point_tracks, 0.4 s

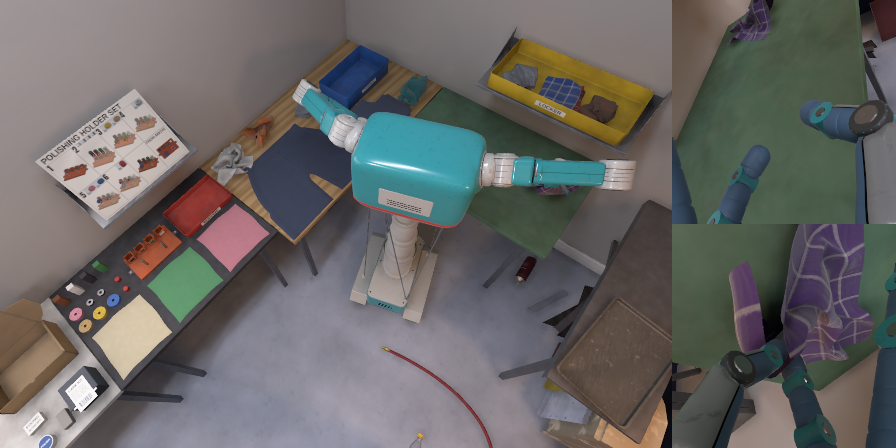R 931 -181 1612, 37 12 92, 60 -79 -13, 0, tips 0 -6 125, 83 0 119, 0 6 128, -85 0 118. L 310 -359 1691, 93 36 10, -26 81 -53, 32, tips 0 23 123, 95 0 109, 0 -23 124, -95 0 110. Base. Camera 2350, -8 -45 -89
0: (553.6, 174.7, 1.501)
1: (547.1, 183.2, 1.613)
2: (550.2, 179.5, 1.610)
3: (0.000, -0.006, 0.125)
4: (0.083, 0.000, 0.119)
5: (0.000, 0.006, 0.128)
6: (-0.085, 0.000, 0.118)
10: (378.8, 134.4, 1.679)
11: (401.9, 148.4, 1.677)
12: (403.8, 140.5, 1.705)
13: (0.000, 0.023, 0.123)
14: (0.095, 0.000, 0.109)
15: (0.000, -0.023, 0.124)
16: (-0.095, 0.000, 0.110)
base: (0.000, 0.000, 0.000)

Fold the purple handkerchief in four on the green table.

0: (548.6, 167.4, 1.483)
1: (540.3, 178.6, 1.595)
2: (543.2, 174.9, 1.594)
3: (0.000, 0.016, 0.112)
4: (0.085, 0.000, 0.117)
5: (0.000, -0.026, 0.107)
10: (378.8, 134.3, 1.679)
11: (401.9, 148.4, 1.677)
12: (403.8, 140.5, 1.705)
14: (0.097, 0.000, 0.109)
16: (-0.096, 0.000, 0.109)
